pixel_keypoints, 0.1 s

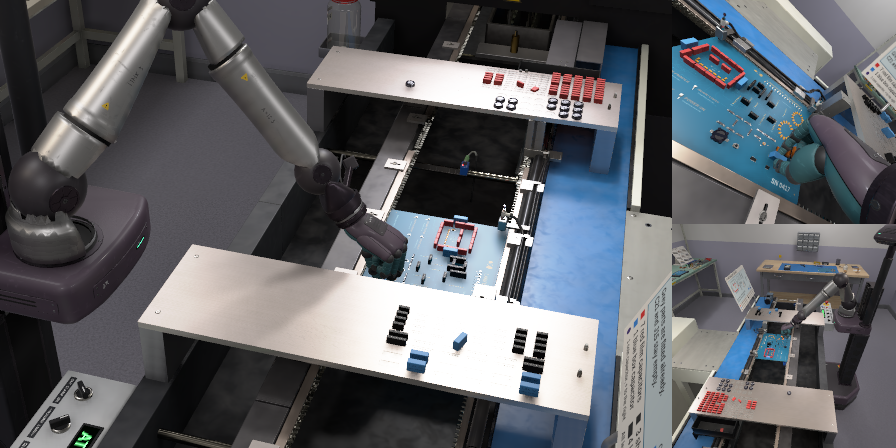R 84 94 1683, 1 83 56, 96 15 -24, 0, tips 15 36 124, 16 56 126, 6 44 66, -10 42 59, -22 40 53. Base. Camera 1196, 1 -82 -57

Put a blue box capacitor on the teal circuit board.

R548495501541578501552581501t501507498i501493498m500500501r500499501l500500500 B500500500
